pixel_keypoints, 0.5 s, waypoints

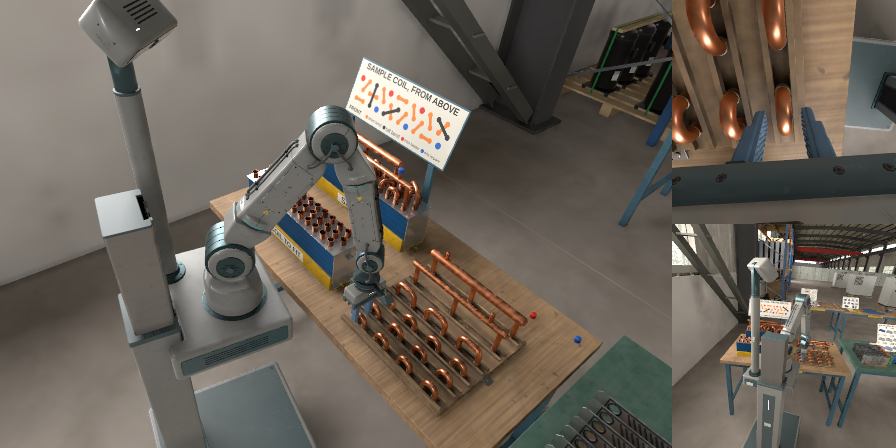R 70 251 1357, -7 77 64, -79 35 -51, 34. Base. Camera 1097, 6 -77 -64

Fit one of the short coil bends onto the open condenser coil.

R528585496527627490521632502 B500500500
